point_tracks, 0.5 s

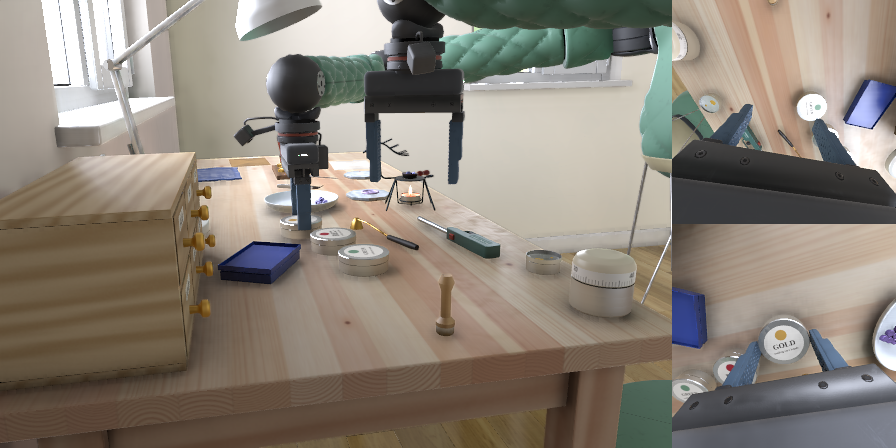R -56 -12 907, 2 97 25, -18 -24 95, 69. L 95 -63 685, 3 97 26, -96 -5 28, 84. Camera 253, -2 -97 -26
0: (297.2, 141.0, 0.877)
1: (303.8, 222.1, 0.865)
2: (297.0, 209.5, 0.949)
10: (413.5, 69.7, 0.654)
11: (371.0, 170.5, 0.700)
12: (456.0, 172.3, 0.671)

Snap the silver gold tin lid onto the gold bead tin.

0: (297.3, 142.7, 0.878)
1: (303.5, 222.9, 0.871)
2: (297.4, 211.7, 0.945)
10: (413.7, 69.7, 0.654)
11: (371.2, 170.4, 0.700)
12: (456.1, 172.2, 0.671)
